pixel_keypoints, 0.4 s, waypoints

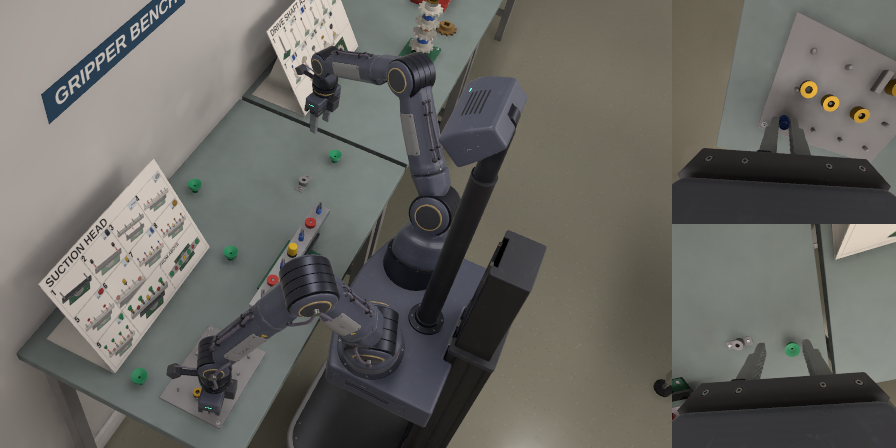R -47 -293 2084, -11 62 78, 56 -61 56, 52. L -270 408 1620, -11 62 77, 15 -76 63, 14. Base. Camera 1571, 12 -62 -77

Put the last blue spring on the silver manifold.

R487301500 L379730498382757497378774499 B501500500
